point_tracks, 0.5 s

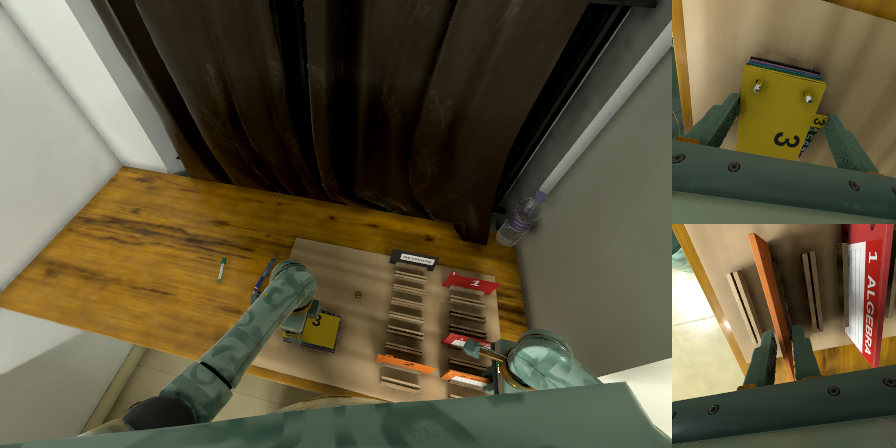R 331 342 645, 0 60 80, 22 -78 59, 18. L -82 238 736, 0 60 80, 23 -78 58, 89. Base. Camera 1540, 0 -60 -80
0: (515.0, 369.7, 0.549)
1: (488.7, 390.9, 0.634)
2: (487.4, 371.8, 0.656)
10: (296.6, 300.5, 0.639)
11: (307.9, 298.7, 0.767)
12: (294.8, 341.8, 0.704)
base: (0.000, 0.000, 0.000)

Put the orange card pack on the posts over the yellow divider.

0: (515.0, 369.8, 0.549)
1: (488.4, 386.3, 0.639)
2: (487.7, 376.2, 0.651)
10: (296.6, 300.4, 0.639)
11: (308.8, 295.7, 0.772)
12: (293.6, 345.4, 0.699)
